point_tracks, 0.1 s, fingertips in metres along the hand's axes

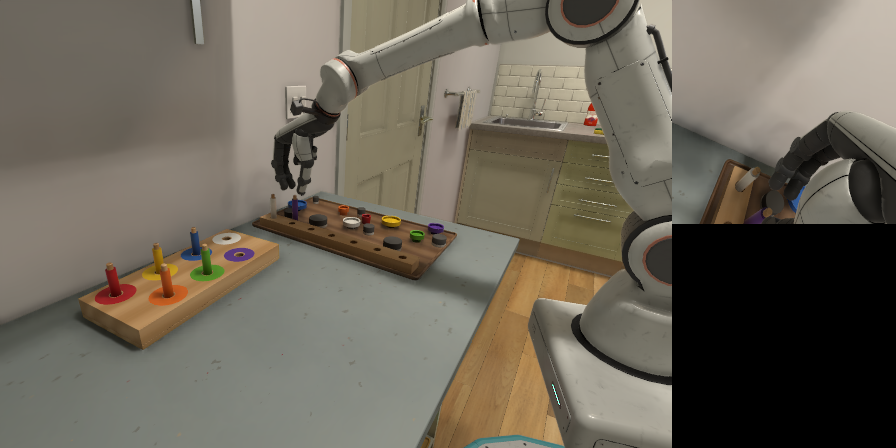R -104 -99 930, -5 91 41, -70 -33 64, 30, tips 22 41 177, 34 92 178, 9 93 178, -14 57 94, -30 55 85. Base. Camera 1248, 3 -92 -39
0: (293.7, 134.8, 0.881)
1: (299.8, 185.9, 0.914)
2: (287.2, 180.7, 0.946)
3 thumb: (0.022, 0.041, 0.177)
4 index: (0.034, 0.092, 0.178)
5 middle: (0.009, 0.093, 0.178)
6 ring: (-0.014, 0.057, 0.094)
7 little: (-0.030, 0.055, 0.085)
base: (0.000, 0.000, 0.000)

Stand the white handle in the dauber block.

0: (290.4, 133.9, 0.880)
1: (295.3, 184.9, 0.915)
2: (285.0, 180.0, 0.944)
3 thumb: (0.022, 0.046, 0.176)
4 index: (0.034, 0.090, 0.178)
5 middle: (0.009, 0.091, 0.177)
6 ring: (-0.014, 0.057, 0.093)
7 little: (-0.030, 0.055, 0.084)
